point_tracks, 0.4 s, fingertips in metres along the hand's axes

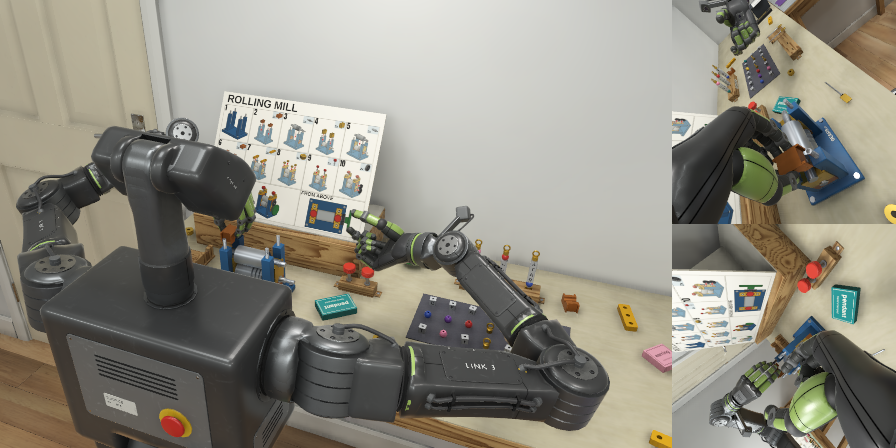R 38 -1 1145, -84 -51 20, -13 54 83, 28, tips 15 17 124, 15 77 125, 6 44 74, -10 40 66, -22 39 60. L -227 10 1273, 0 87 49, -93 -18 32, 22, tips 15 -30 124, 21 -66 125, 4 -66 125, -12 -61 122, -27 -63 109. Base. Camera 821, 2 -86 -51
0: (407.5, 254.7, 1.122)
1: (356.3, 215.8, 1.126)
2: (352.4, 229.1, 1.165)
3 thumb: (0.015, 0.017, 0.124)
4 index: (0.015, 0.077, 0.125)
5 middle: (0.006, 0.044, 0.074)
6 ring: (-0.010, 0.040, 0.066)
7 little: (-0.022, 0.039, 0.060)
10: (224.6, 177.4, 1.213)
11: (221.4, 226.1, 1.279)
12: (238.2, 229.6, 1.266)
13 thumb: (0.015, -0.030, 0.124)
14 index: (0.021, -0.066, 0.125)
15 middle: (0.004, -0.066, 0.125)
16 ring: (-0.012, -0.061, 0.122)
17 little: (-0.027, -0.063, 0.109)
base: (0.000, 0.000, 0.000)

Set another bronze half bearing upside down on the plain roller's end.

0: (407.5, 254.6, 1.122)
1: (356.4, 215.8, 1.125)
2: (352.4, 229.1, 1.165)
6 ring: (-0.010, 0.040, 0.065)
7 little: (-0.021, 0.039, 0.059)
10: (225.2, 181.3, 1.217)
11: (225.0, 230.3, 1.281)
12: (235.8, 232.6, 1.272)
13 thumb: (0.016, -0.049, 0.118)
14 index: (0.020, -0.054, 0.122)
15 middle: (0.004, -0.058, 0.123)
